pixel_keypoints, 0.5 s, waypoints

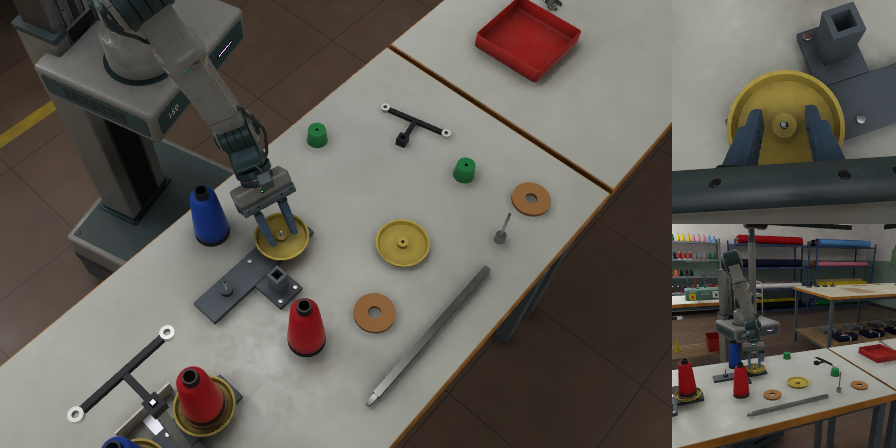R -106 19 1409, 34 84 43, -84 48 -27, 38. Base. Camera 1264, 0 -51 -86

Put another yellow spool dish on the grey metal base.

R417414492
